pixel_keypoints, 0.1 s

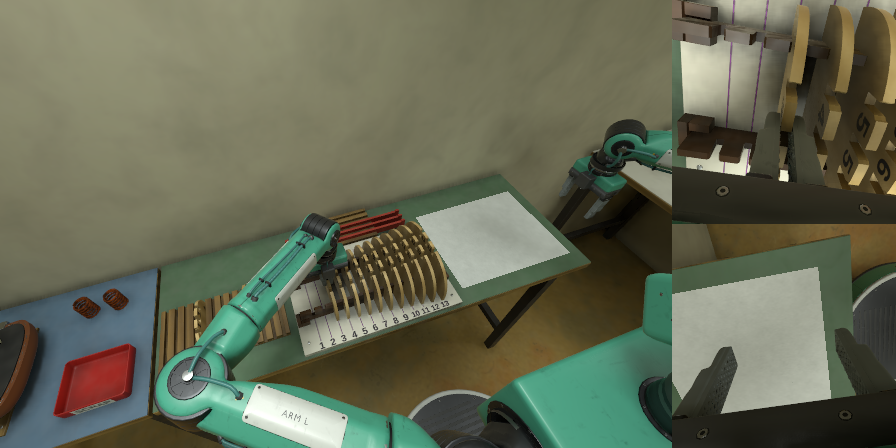R 676 -59 881, 5 65 76, 30 71 -64, 82. L -24 155 866, 6 66 75, 95 -26 16, 8. Base. Camera 1646, -5 -65 -76

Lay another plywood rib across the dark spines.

R763417500 L487544502496579502484584501 B500500500
